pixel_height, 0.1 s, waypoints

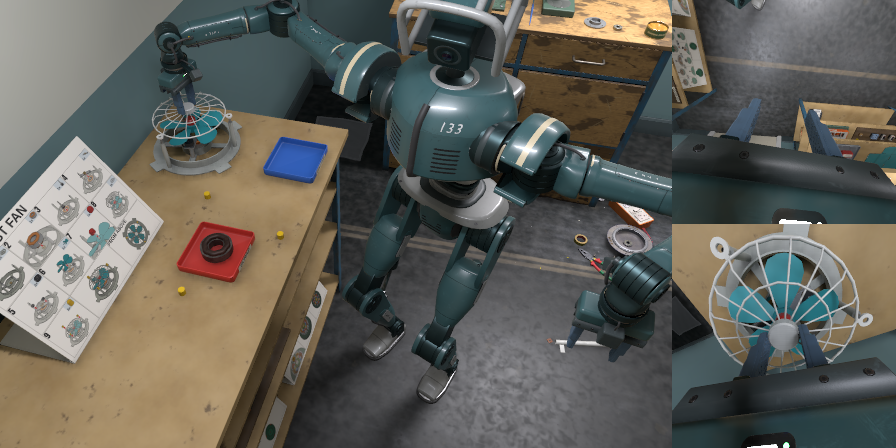R -438 914 1256, 0 100 0, -44 0 -90, 39. L 438 869 468, 0 100 0, 92 0 -40, 60. Base. Camera 1065, -1 75 66, 100 2 0

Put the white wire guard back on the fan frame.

R186106146500499500462 L592346196500500500500 B500500500
